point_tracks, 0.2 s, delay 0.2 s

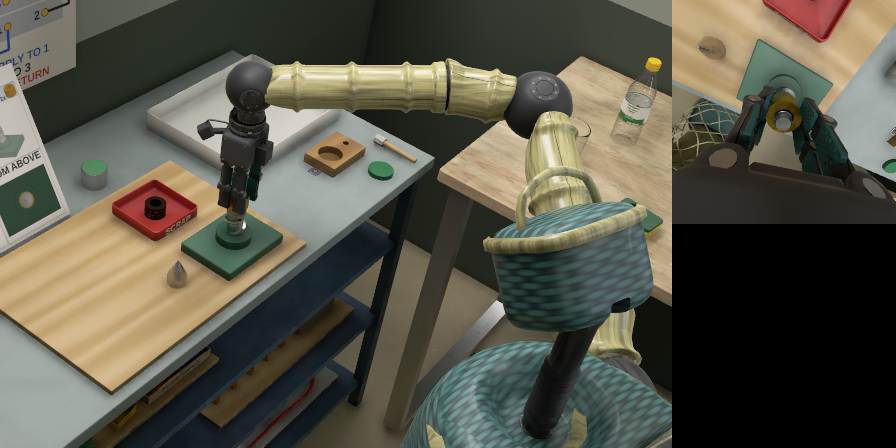R -177 -53 1840, -16 76 63, 41 -53 74, 36. Camera 1276, 16 -76 -63
0: (244.0, 139.8, 1.765)
1: (230.0, 201.5, 1.819)
2: (244.8, 185.8, 1.861)

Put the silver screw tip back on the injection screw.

0: (244.1, 138.3, 1.763)
1: (227.0, 203.3, 1.809)
2: (247.6, 181.4, 1.867)
